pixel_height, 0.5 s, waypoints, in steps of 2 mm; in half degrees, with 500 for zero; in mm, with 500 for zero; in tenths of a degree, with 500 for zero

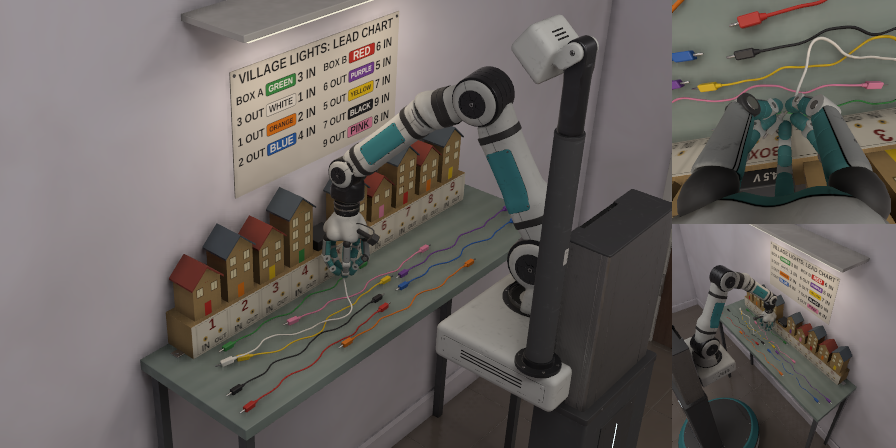R 36 1290 2009, -2 100 -7, -96 0 26, 18, tips 0 -16 147, 16 -5 147, 10 13 147, -9 15 147, -16 -7 147. Base. Camera 2229, 1 50 86, 100 -1 0

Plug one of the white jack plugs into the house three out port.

R312288467505438501496t500500500i500500500m500500499r498487496l506511495 B500500500
